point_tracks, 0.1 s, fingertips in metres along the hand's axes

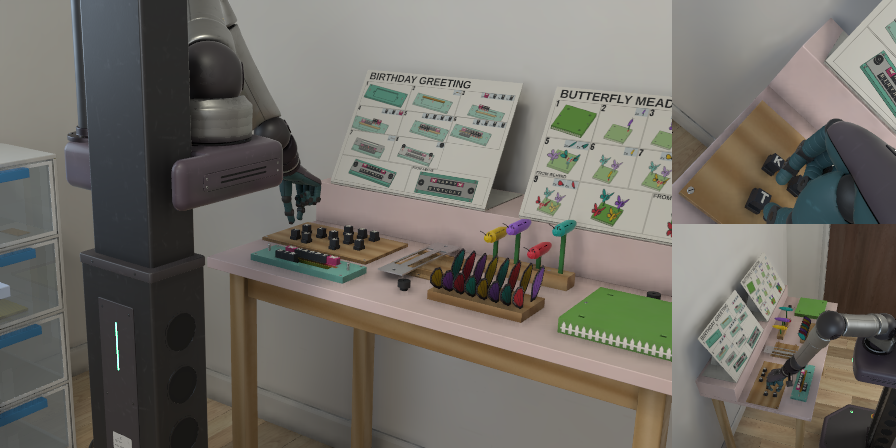R -91 -19 2018, -1 96 28, 50 -24 84, 9, tips 15 30 125, 15 64 125, 6 43 74, -10 40 66, -21 39 60. Base. Camera 589, 2 -96 -27
0: (294.4, 163.1, 1.985)
1: (291.4, 216.2, 2.006)
2: (298.2, 213.3, 2.030)
3 thumb: (0.015, 0.030, 0.125)
4 index: (0.015, 0.064, 0.125)
5 middle: (0.006, 0.043, 0.074)
6 ring: (-0.010, 0.040, 0.066)
7 little: (-0.021, 0.039, 0.060)
base: (0.000, 0.000, 0.000)

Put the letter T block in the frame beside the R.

0: (294.1, 166.5, 1.987)
1: (291.1, 219.5, 2.009)
2: (297.8, 216.6, 2.033)
4 index: (0.016, 0.063, 0.125)
7 little: (-0.022, 0.039, 0.059)
